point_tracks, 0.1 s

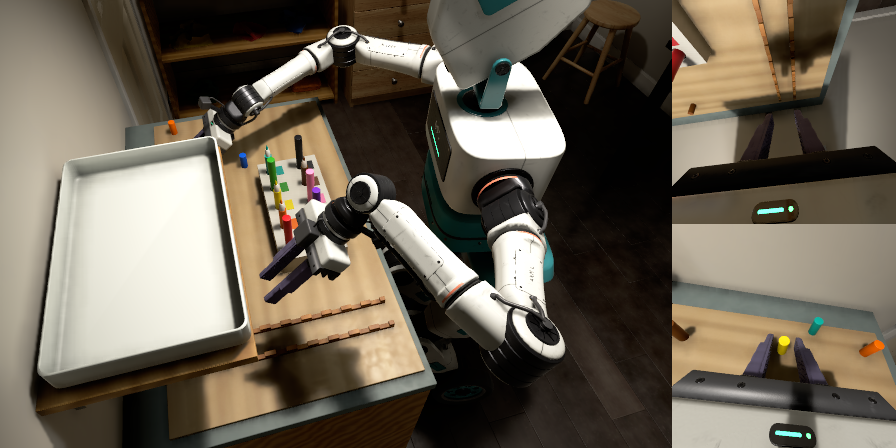R -413 -162 1288, -74 56 37, -26 -74 61, 39. L -116 110 852, -66 60 45, 26 74 -62, 39. Base. Camera 929, 0 -64 -77
0: (210.7, 134.7, 1.245)
1: (182.7, 170.2, 1.270)
2: (181.3, 155.6, 1.307)
10: (312.9, 245.2, 0.798)
11: (273.0, 298.4, 0.834)
12: (267.0, 271.1, 0.870)
base: (0.000, 0.000, 0.000)

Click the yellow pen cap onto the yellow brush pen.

0: (210.5, 134.6, 1.244)
1: (182.0, 165.1, 1.282)
2: (181.5, 160.2, 1.294)
10: (312.9, 245.2, 0.798)
11: (273.0, 298.4, 0.834)
12: (267.1, 271.1, 0.870)
